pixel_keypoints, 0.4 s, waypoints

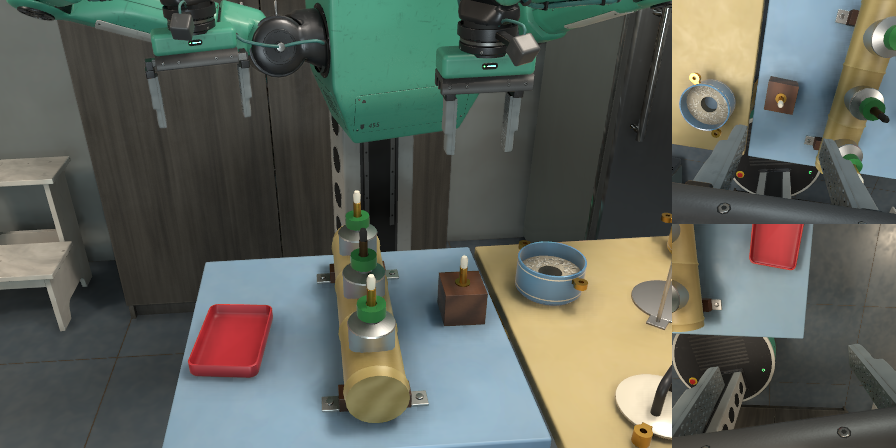R -190 -161 935, 4 87 50, -96 16 -21, 110. L 184 -106 835, 4 86 50, -100 6 -3, 64. Camera 627, -4 -87 -49

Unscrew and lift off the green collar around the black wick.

R356208500413325500323342500 L542345534513466548573479515
